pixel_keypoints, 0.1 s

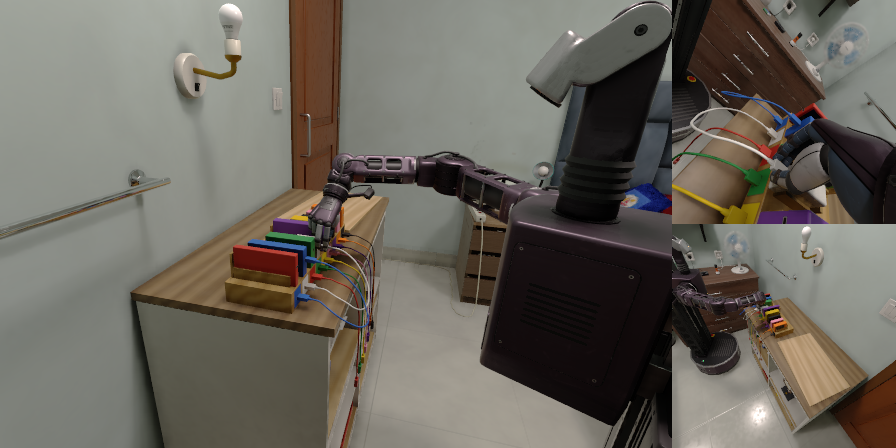R -28 52 864, -16 92 35, -37 28 -89, 8, tips 12 29 104, 19 49 106, 6 51 105, -9 36 47, -18 35 42. Base. Camera 1214, 3 -94 -34

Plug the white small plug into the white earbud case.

R495460499489527496486531504t500504498i500496499m499497499r500500500l500500500 B500500500
